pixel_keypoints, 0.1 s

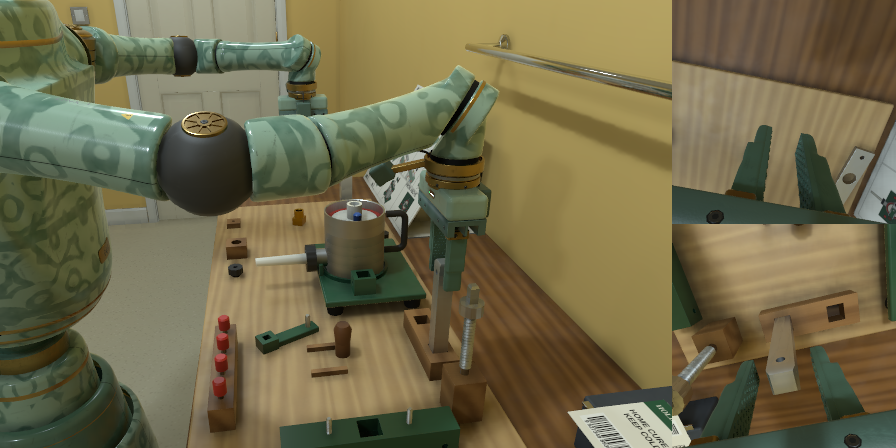R 140 60 676, 1 92 39, -15 -39 91, 44. L -75 -182 1253, 2 92 40, 99 -6 11, 22. Base. Camera 485, -1 -92 -39

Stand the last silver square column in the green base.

R613437501614588501598553501 L466309500 B500500500
